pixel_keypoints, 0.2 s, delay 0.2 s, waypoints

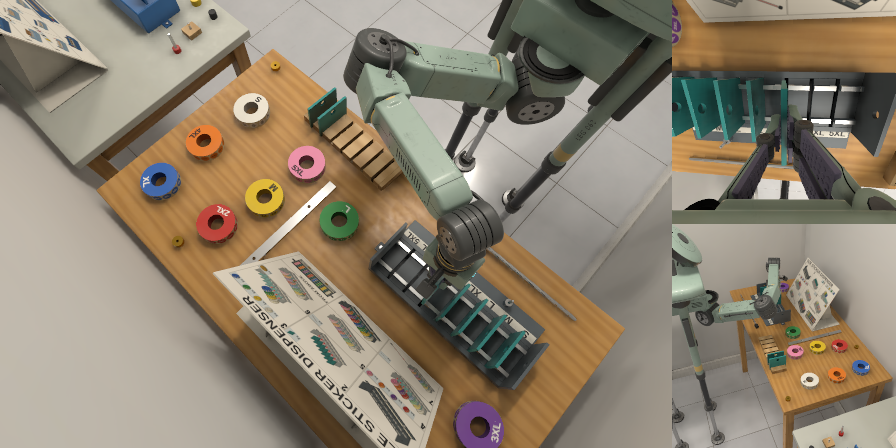R 205 109 799, 7 41 91, -71 -62 33, 5. Base. Camera 904, -3 -34 -94

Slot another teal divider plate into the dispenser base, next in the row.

R613554511605589510598579508
